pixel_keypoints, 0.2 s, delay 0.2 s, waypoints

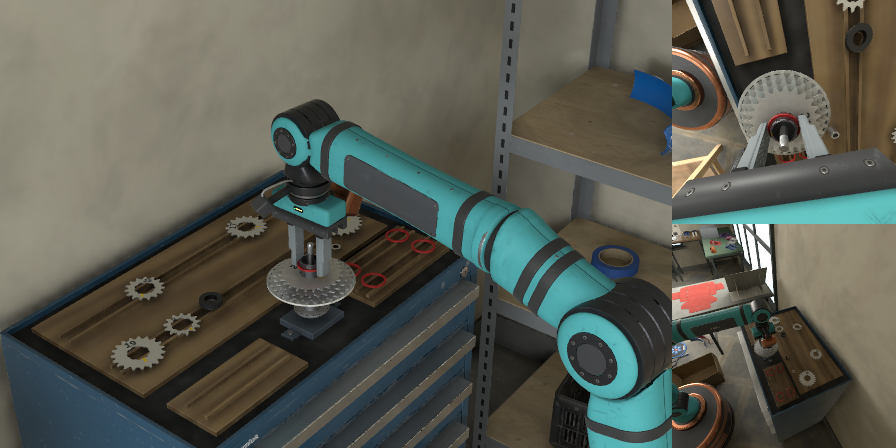R -40 59 1742, 1 85 52, -78 -32 54, 40. Camera 1073, -1 -85 -52

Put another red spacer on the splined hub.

R473461502479564508469556496
